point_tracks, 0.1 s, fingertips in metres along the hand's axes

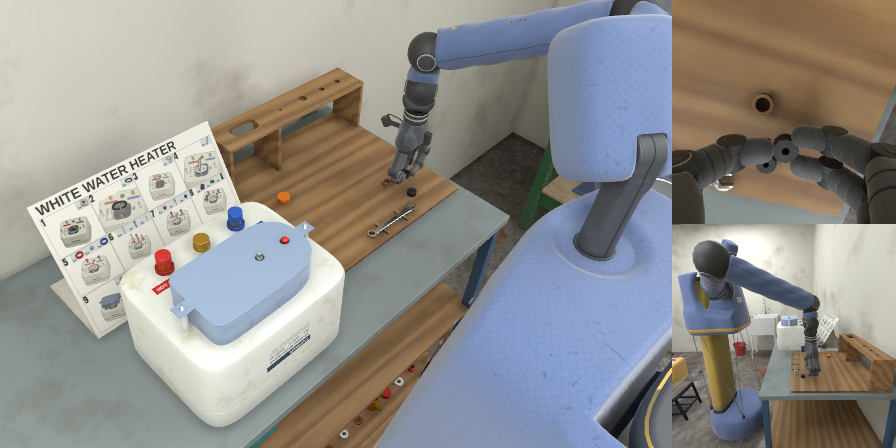R 179 -128 1674, -7 71 70, 55 -56 62, 15, tips 0 -21 158, 15 16 160, -15 17 160. Base. Camera 1113, 7 -71 -70
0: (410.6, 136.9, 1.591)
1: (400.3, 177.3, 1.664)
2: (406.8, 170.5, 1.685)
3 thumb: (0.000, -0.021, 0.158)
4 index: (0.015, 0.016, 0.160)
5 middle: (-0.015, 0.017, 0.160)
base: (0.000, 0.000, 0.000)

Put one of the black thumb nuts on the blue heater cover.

0: (403.0, 135.4, 1.549)
1: (394.6, 175.6, 1.626)
2: (398.2, 171.4, 1.639)
3 thumb: (0.000, -0.018, 0.157)
4 index: (0.015, 0.014, 0.159)
5 middle: (-0.015, 0.014, 0.159)
